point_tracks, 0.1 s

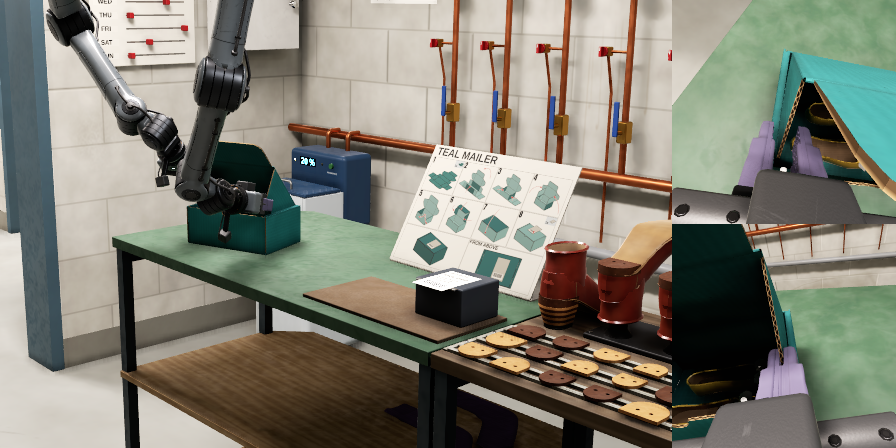R -168 -46 2346, 48 7 87, 86 12 -49, 2. L -351 -90 2451, 33 61 73, 86 12 -49, 21. Base. Camera 1405, 1 -97 -23
0: (236.9, 199.6, 2.241)
1: (261.6, 203.5, 2.351)
2: (269.1, 204.5, 2.340)
10: (174.7, 156.0, 2.363)
11: (202.4, 188.1, 2.441)
12: (189.5, 186.4, 2.461)
base: (0.000, 0.000, 0.000)

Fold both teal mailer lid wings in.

0: (236.7, 199.7, 2.241)
1: (261.8, 203.5, 2.350)
2: (268.7, 204.4, 2.340)
10: (173.0, 153.7, 2.358)
11: (200.7, 186.0, 2.435)
12: (187.9, 184.3, 2.455)
